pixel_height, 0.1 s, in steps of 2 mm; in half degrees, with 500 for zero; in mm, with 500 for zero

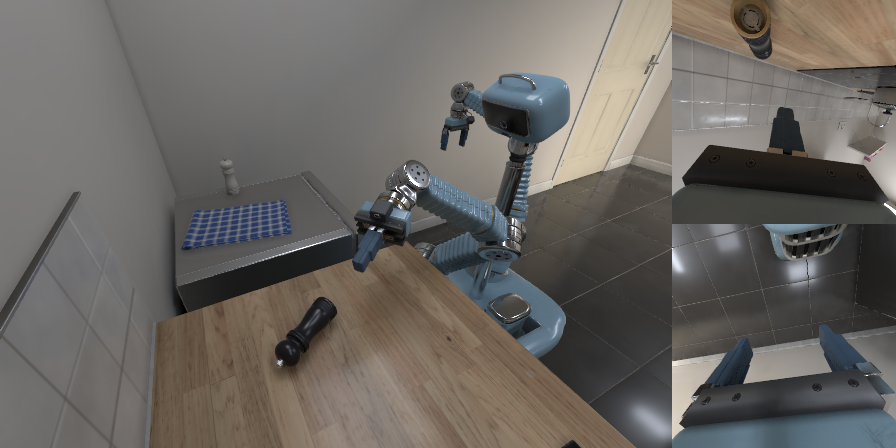R 505 474 1327, 0 100 0, -91 0 -41, 94. L 30 349 406, -50 28 -82, 85 -2 -52, 0. Camera 1405, -2 55 83, 100 4 0

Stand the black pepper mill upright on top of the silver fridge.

R452144466 L362263524507497490500
